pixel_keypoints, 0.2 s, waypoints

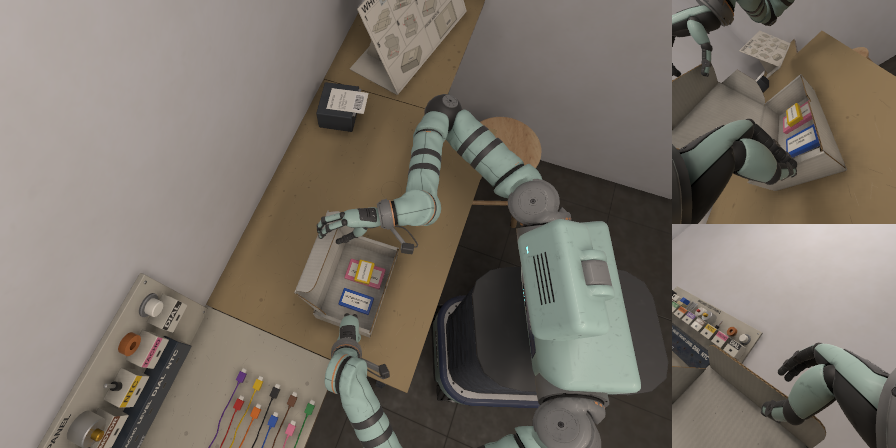R -9 29 962, -68 49 55, -73 -34 -60, 40, tips 13 15 104, 18 66 105, 4 68 105. L 41 256 1052, 8 29 95, 6 95 -30, 0, tips 10 -34 104, 15 -38 104, 4 -39 105. Base. Camera 1977, -8 -37 -93

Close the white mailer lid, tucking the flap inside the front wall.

R530481457506527474481514472t500494500i499504500m500504500 L496676487502675493500663491t504492497i502502500m500500499 B500500500
